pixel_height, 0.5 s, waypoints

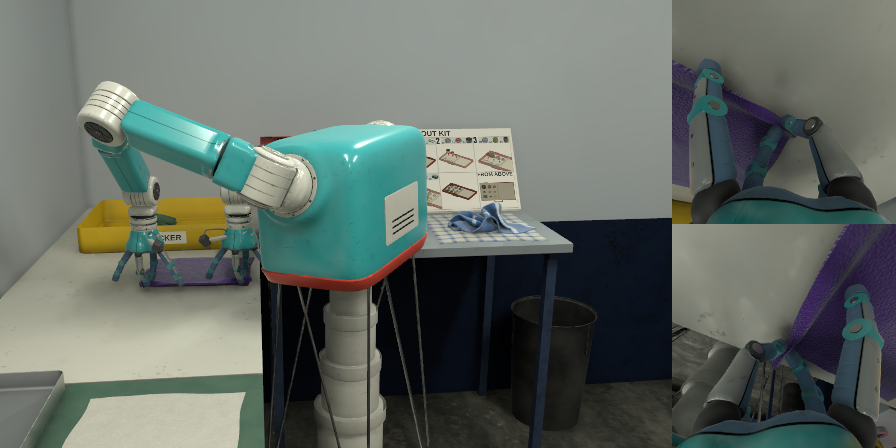R -223 546 1527, 1 100 -1, 19 1 98, 0, tips 0 -4 123, 80 0 120, 0 9 121, -83 0 119. L -439 546 1508, 0 100 -1, -20 -1 -98, 1, tips 0 5 123, 82 0 119, 0 -10 123, -81 0 119. Base. Camera 573, 0 26 97, 100 0 0

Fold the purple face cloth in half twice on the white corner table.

R241267047500501500499t500528475i495500503m500462465r505500502 L147270048500500500499t500471474i495500502m500539462r505500502 B500500500
